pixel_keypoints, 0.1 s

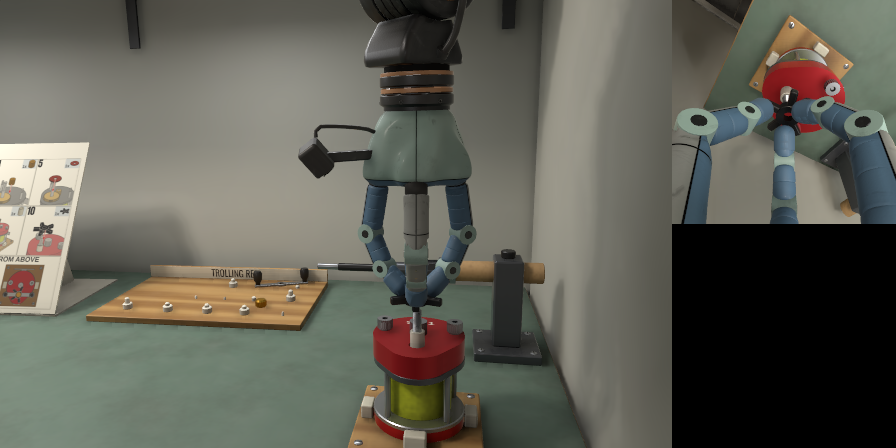R 70 52 487, 3 98 21, 15 -21 97, 17, tips 0 -18 146, 14 8 145, -13 8 146. Base. Camera 309, -3 -98 -20

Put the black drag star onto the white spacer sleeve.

R579392503579603517579590488t500505498i495497497m506496497
